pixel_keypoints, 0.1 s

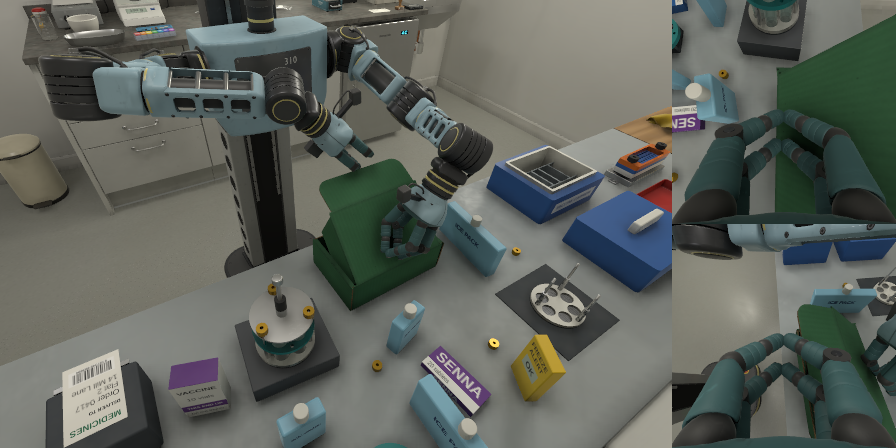R 52 -138 739, 61 32 72, 44 62 -65, 0, tips 19 -7 131, 19 6 131, -19 4 130, -19 -9 130. L 112 49 678, -48 80 35, -53 -59 61, 0, tips 18 6 130, 19 -7 130, -19 -9 131, -19 3 129. Base. Camera 1430, 3 -73 -68

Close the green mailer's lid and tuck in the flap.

R487377528520413525525420525t500503499i500497498m500498500r500505498 L593461501554533500560543500t500498499i500504499m500505498r500499499 B500500500
